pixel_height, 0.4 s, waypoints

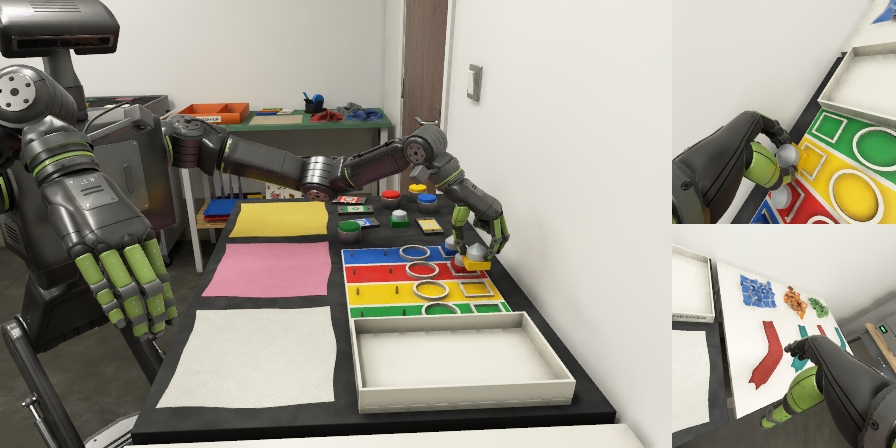R -220 264 439, 0 100 0, 77 0 -64, 96, tips 15 -12 123, 21 106 124, 4 106 125, -13 107 122, -28 104 102. L 261 400 815, 6 100 -2, -90 6 44, 31, tips 14 -21 124, 24 -66 125, 6 -67 125, -10 -42 56, -22 -42 51. Base. Camera 494, -1 38 92, 100 2 0

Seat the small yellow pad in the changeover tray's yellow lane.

R134296231500500500500 L476267061500503500485t502483496i499506498m500508498r500500500l500500500 B500500500
